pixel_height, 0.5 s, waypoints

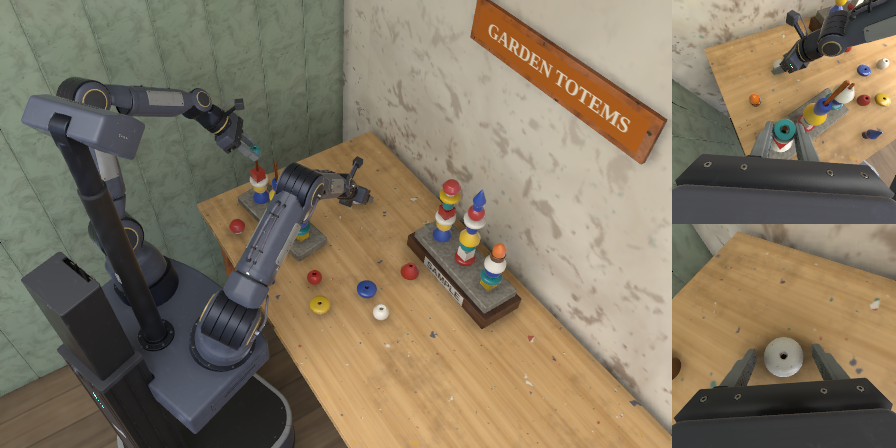R 65 1408 1312, 27 78 56, 90 0 -44, 80. L -235 1204 1290, 63 78 0, 0 0 -100, 29. Base. Camera 1428, 0 76 65, 100 0 0

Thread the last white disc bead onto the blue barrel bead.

R357195017500500500465 L256163174500500500522 B500500500
